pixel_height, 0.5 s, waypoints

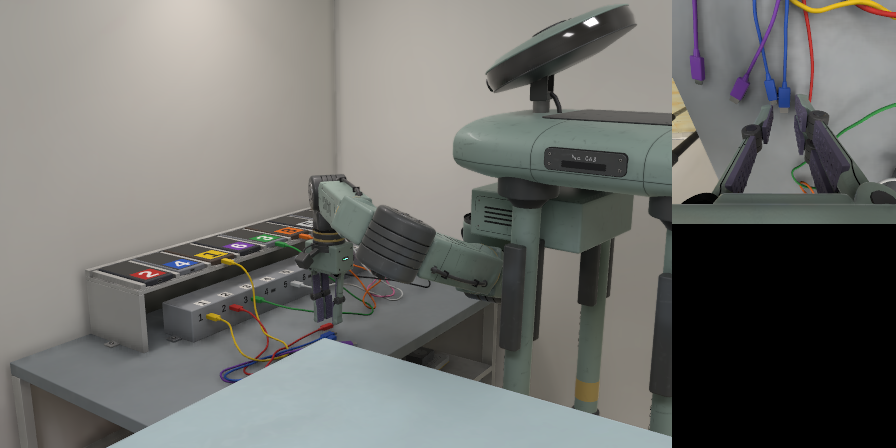R -20 519 1394, 0 100 0, -74 0 67, 25. Base. Camera 570, 0 23 97, 100 2 0

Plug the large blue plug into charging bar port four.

R314323039500501500489 B500500500
